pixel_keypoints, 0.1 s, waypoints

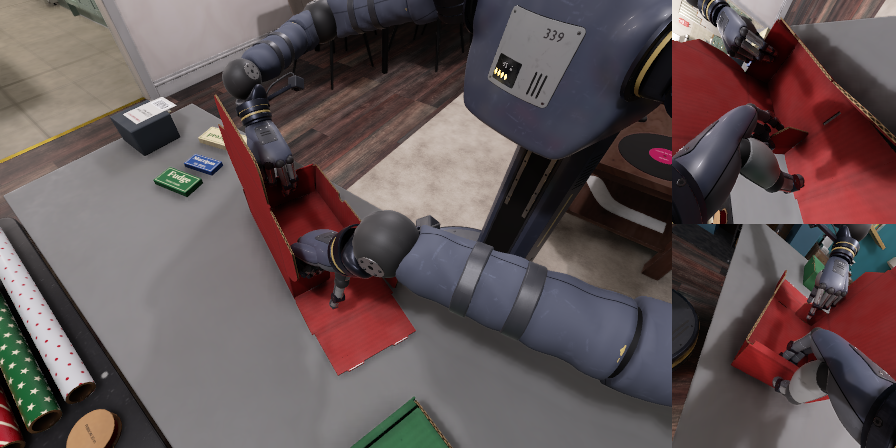R -105 -81 714, 9 72 69, 43 59 -68, 7, tips 15 35 123, 23 56 124, 6 57 124, -10 43 58, -22 41 53. L -26 94 559, -19 73 65, 53 64 -56, 49, tips 15 -3 124, 15 -91 126, 6 -43 74, -10 -40 66, -21 -39 59. Base. Camera 526, -5 -66 -75

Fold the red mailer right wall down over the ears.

R438369502448440499451448506t501510497i499496499m500497499r500500499l500501499 L497510511497612506475564512t500501500i500500500m500500501r500500500l499500500
